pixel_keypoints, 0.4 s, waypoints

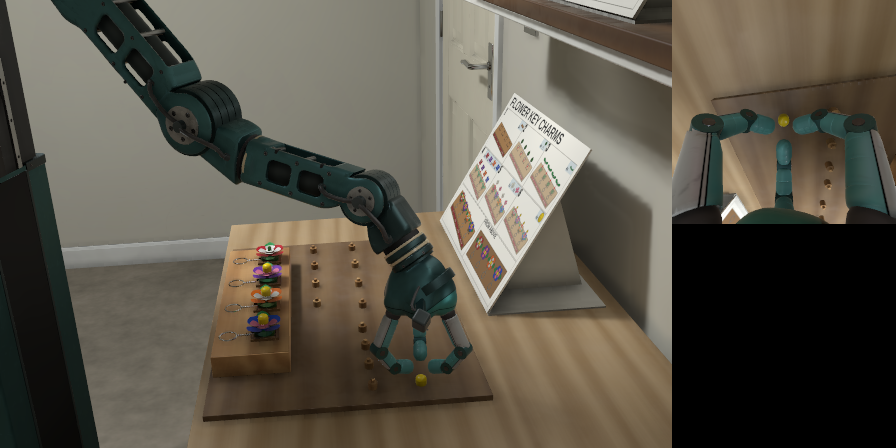R 113 193 1039, 5 93 36, -82 -16 54, 24, tips 0 -20 136, 18 10 137, -18 10 136. Base. Camera 592, -5 -93 -36

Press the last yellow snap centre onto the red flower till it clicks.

R582595501600724500568709502t500500500i501500499m499500500 B500500500
